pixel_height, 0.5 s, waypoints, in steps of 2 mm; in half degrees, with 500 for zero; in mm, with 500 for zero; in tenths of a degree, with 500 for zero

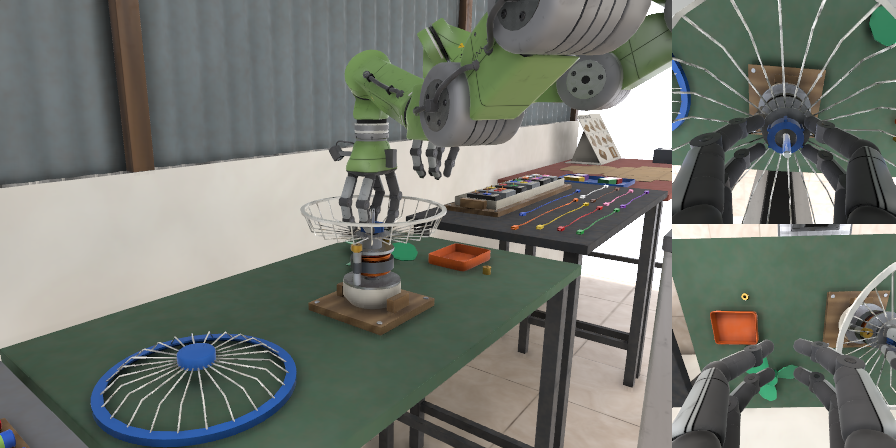R 204 145 1071, 0 100 0, -66 0 -75, 21, tips 18 -18 147, 18 19 147, -18 19 147, -18 -19 147. L 61 216 912, 0 100 0, 63 0 78, 43, tips 19 30 146, 18 -30 146, -18 -29 147, -18 29 146. Base. Camera 1143, 0 23 97, 100 1 0

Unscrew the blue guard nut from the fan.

R434170499500500500501t500500500i500500500m500500500r500500500 L371221463500554500484t500491500i500508500m500510500r500492500 B500500500
